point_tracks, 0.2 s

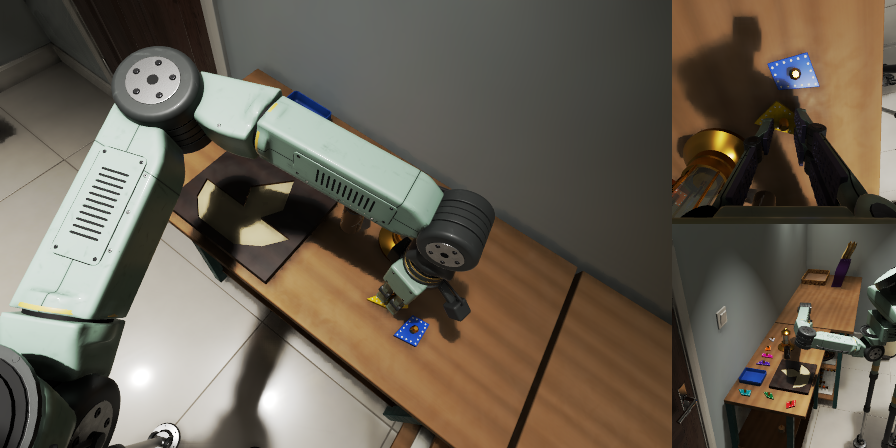R 106 121 596, -11 47 88, -78 51 -37, 26. Base. Camera 603, 10 -47 -88
0: (418.2, 268.8, 0.491)
1: (405.5, 285.3, 0.605)
2: (386.4, 300.9, 0.588)
base: (0.000, 0.000, 0.000)

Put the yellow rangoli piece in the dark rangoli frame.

0: (417.2, 269.3, 0.494)
1: (404.2, 286.2, 0.607)
2: (386.8, 300.5, 0.591)
